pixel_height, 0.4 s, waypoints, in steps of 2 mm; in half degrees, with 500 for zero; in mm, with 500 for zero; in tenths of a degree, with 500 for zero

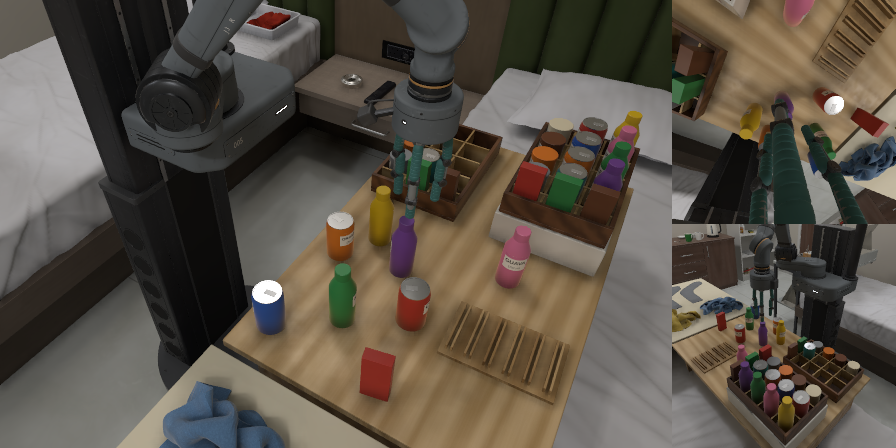R 135 582 687, 0 100 0, 68 0 -73, 58. Base. Camera 1562, 0 69 73, 100 0 0

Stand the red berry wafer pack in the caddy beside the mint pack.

R400250486500556500500 B500500500
